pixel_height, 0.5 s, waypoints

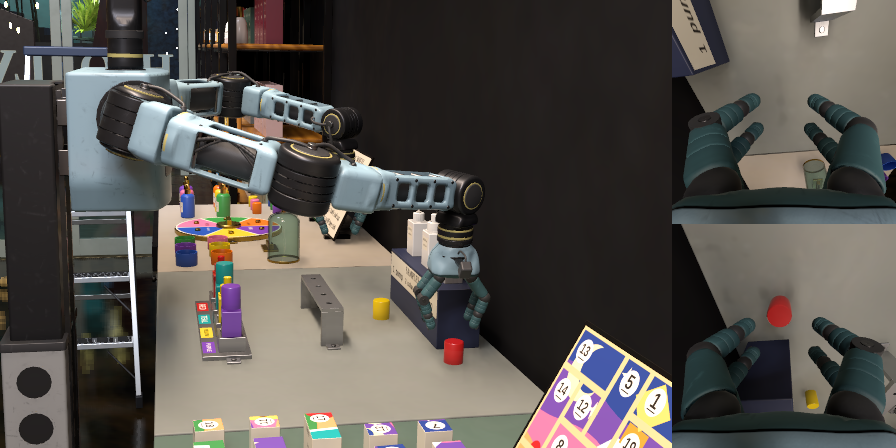R 203 447 1494, -1 100 8, -99 0 -12, 58, tips 19 -37 131, 19 37 131, -19 37 131, -19 -37 131. L 14 373 1906, 0 100 2, -100 0 -7, 48, tips 19 32 130, 19 -32 131, -19 -32 131, -19 32 131. Base. Camera 523, 0 19 98, 100 -2 0

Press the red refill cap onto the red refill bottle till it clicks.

R449316075500500500501t500500500i500500500m500500500r500500500 L339226149500500500499t500500500i500500500m500500500r500500500 B501500500
